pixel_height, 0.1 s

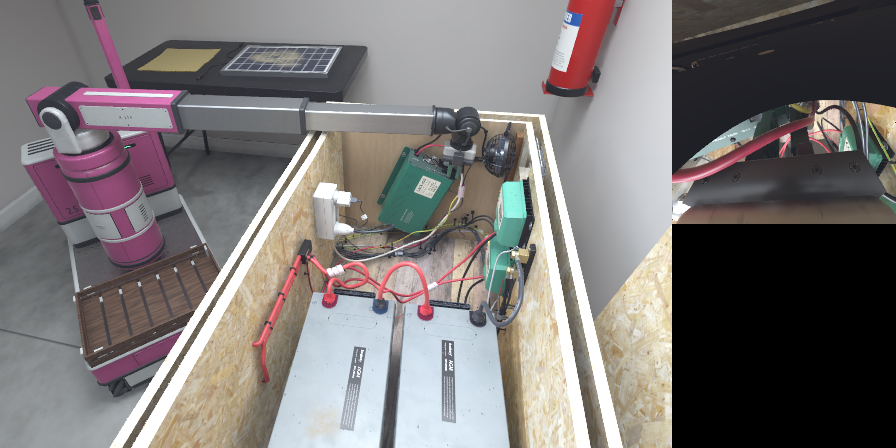R 344 790 1179, -8 99 6, 96 10 -27, 16. Camera 1138, -3 64 77, 100 5 0

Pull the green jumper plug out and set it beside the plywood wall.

R453173339500501500501
